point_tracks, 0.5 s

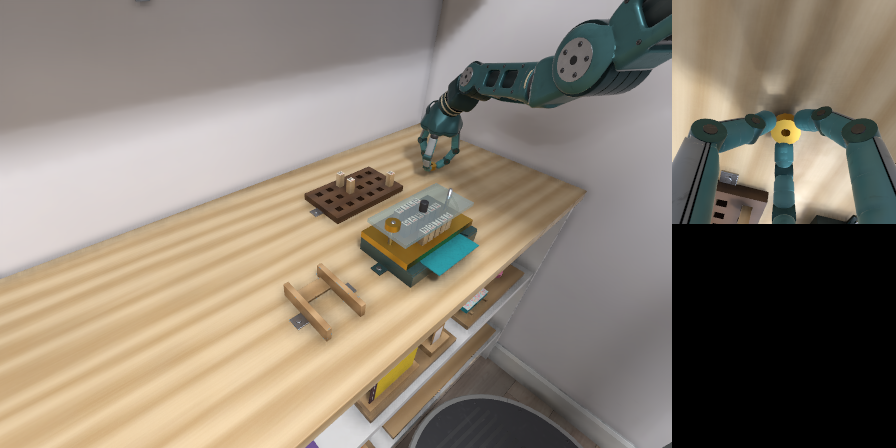R 251 -162 897, -5 75 66, 47 60 -65, 22, tips 0 -17 152, 17 10 152, -18 10 152. Base. Camera 1261, 2 -78 -63
0: (442.0, 118.2, 0.818)
1: (425.2, 157.8, 0.911)
2: (435.6, 165.5, 0.884)
3: (0.000, -0.017, 0.152)
4: (0.017, 0.010, 0.152)
5: (-0.018, 0.010, 0.152)
base: (0.000, 0.000, 0.000)

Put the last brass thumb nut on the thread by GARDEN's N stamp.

0: (455.4, 97.1, 0.718)
1: (434.8, 146.2, 0.802)
2: (445.3, 150.3, 0.790)
3: (0.000, -0.011, 0.150)
4: (0.010, 0.006, 0.149)
5: (-0.011, 0.006, 0.149)
